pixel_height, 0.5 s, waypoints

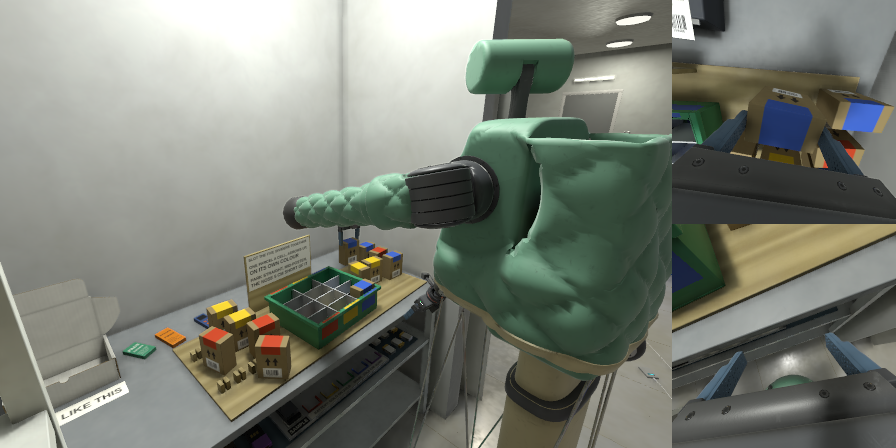R 319 731 1118, -33 82 47, 81 0 58, 110. L 61 581 1523, -1 100 0, 79 1 61, 94. Base. Camera 769, 0 31 95, 100 1 0

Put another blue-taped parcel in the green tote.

R416310037500500500500 L341230264500493499494 B500500500
